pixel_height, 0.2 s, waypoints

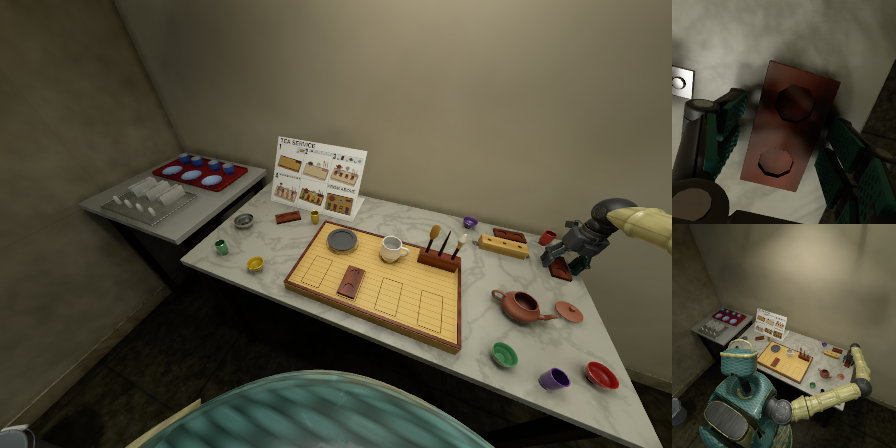R 788 635 491, 0 100 0, 91 0 -41, 72. Base. Camera 653, 0 67 74, 100 0 0

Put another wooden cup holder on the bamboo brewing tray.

R559263019500500500473 B500500500
